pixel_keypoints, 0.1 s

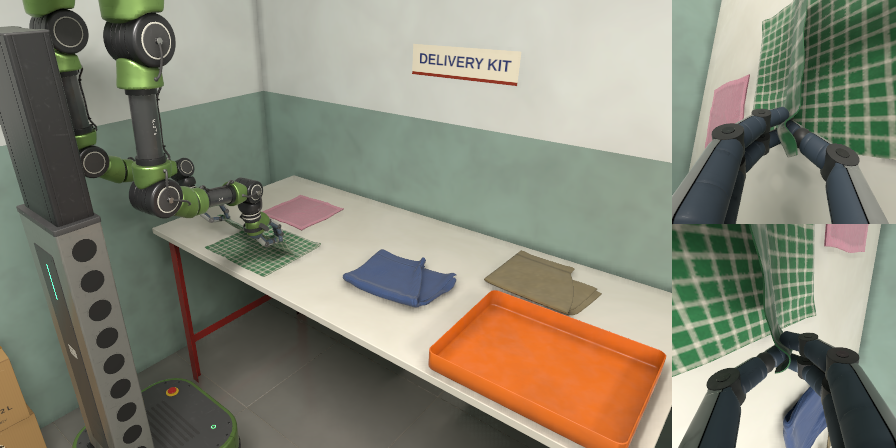R -203 49 1772, 47 42 78, 46 -87 19, 0, tips 0 -3 144, 12 5 146, -12 3 147. L -417 -27 1942, 81 49 32, -46 87 -18, 0, tips 0 3 145, 12 -4 147, -12 -3 147. Base. Camera 1704, -2 -90 -43

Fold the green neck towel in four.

R415512495t500525484i500479489m500478488 L356476496383503496385496496t500473483i500523487m500522487 B500500500
